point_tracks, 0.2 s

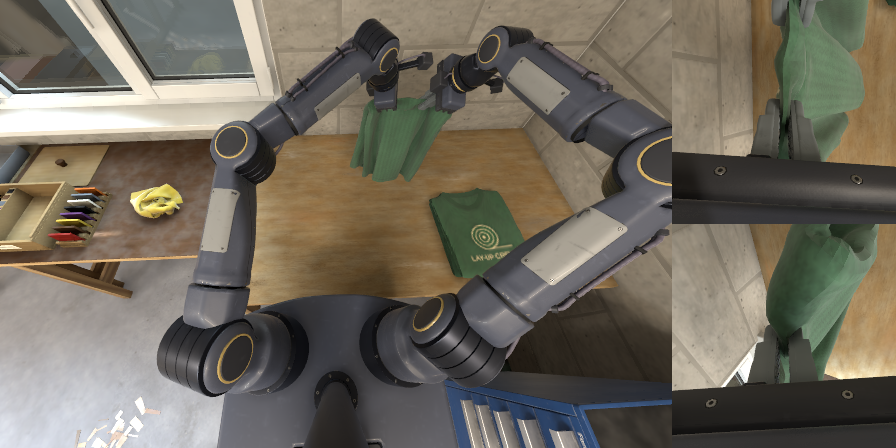R 237 -327 659, -32 -4 95, -3 100 3, 7. L 153 -330 662, 36 -1 93, -4 100 3, 7. Base. Head -2 61. Camera 1584, 0 -48 -88
0: (458.2, 78.7, 0.546)
1: (423.0, 96.7, 0.659)
2: (422.5, 106.9, 0.660)
10: (383.8, 77.2, 0.550)
11: (391.3, 106.3, 0.662)
12: (391.8, 96.2, 0.661)
base: (0.000, 0.000, 0.000)
head: (-0.042, 1.064)

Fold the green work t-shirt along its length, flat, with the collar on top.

0: (457.9, 84.9, 0.539)
1: (425.3, 102.1, 0.655)
2: (423.9, 111.8, 0.655)
10: (383.0, 79.1, 0.554)
11: (392.5, 108.7, 0.663)
12: (393.8, 99.9, 0.663)
head: (-0.044, 1.063)
